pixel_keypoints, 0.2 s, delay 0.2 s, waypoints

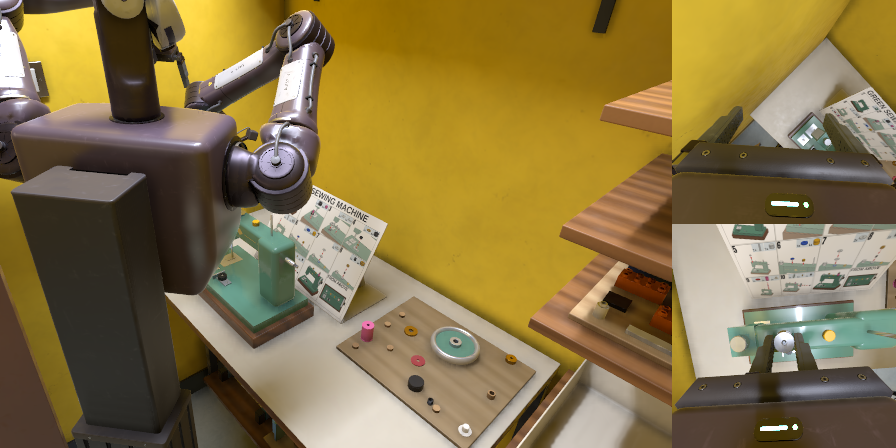R -257 -77 1187, 16 75 64, 68 38 -62, 27. L -471 -394 1218, 0 62 78, 99 10 -7, 110. Base. Camera 822, 6 -87 -48

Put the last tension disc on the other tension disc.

R389404502401458495405462508 L315224501352288500307283500 B500500500
